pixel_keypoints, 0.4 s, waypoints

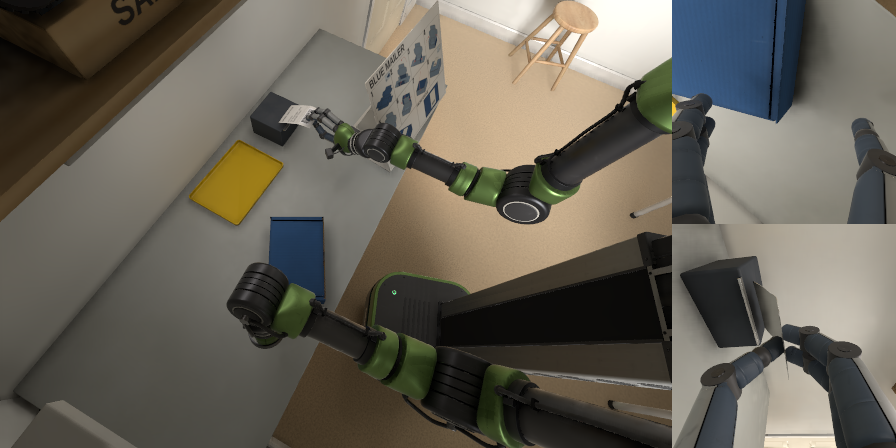R -65 -302 874, -79 -57 20, 6 -41 -91, 0, tips 0 -7 145, 12 5 147, -12 7 146. L -140 188 688, -10 4 99, 1 100 -4, 126, tips 0 75 145, 12 -74 147, -12 -74 147. Base. Camera 1617, 9 -38 -92

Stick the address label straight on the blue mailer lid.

R525371456490341457490333456t500511494i500489495m500492497 L431645499t500500500i500500500m500500500 B500500500
